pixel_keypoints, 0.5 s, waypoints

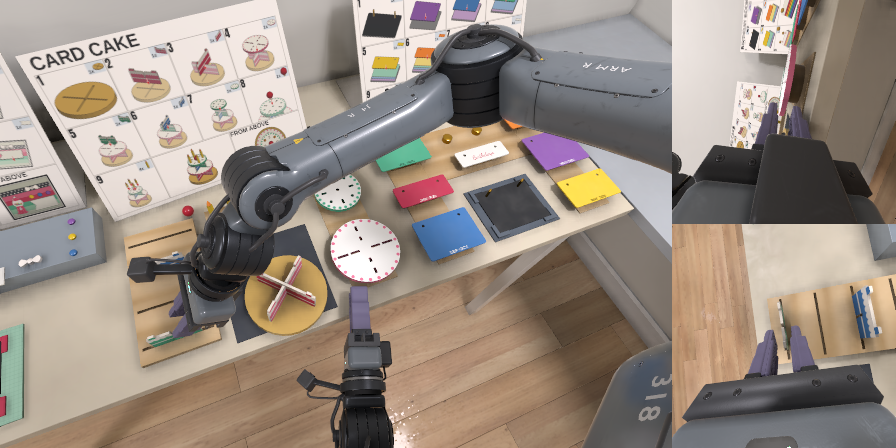R -232 146 577, -56 58 59, -37 -81 45, 22. L 38 125 656, -2 -87 50, -5 50 86, 20. Base. Camera 646, 5 -50 -86

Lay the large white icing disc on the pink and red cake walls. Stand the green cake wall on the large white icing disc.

R381597548354666546350637539 L524682530 B500500500
